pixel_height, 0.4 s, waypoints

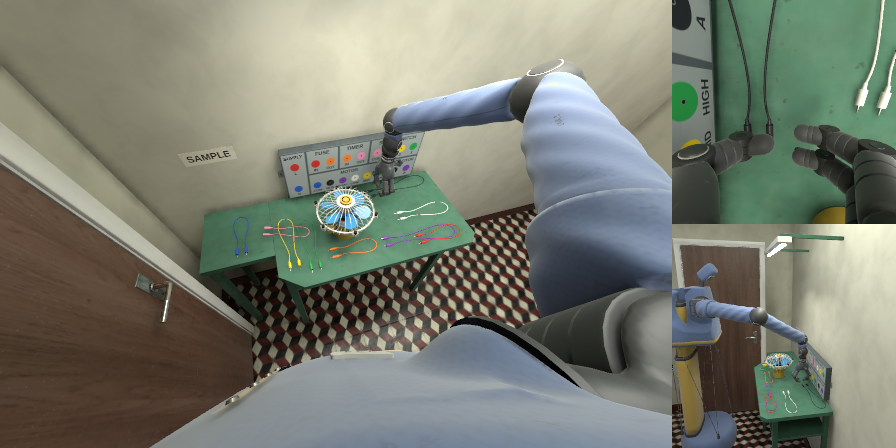R 216 787 805, -4 100 -2, 33 -1 -94, 21, tips 0 -23 158, 15 21 160, -15 21 160. Base. Head -12 53. Camera 851, 0 80 60, 100 0 0

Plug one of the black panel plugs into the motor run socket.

R377188048501493500501t500500500i500500500m500500500 B500500500
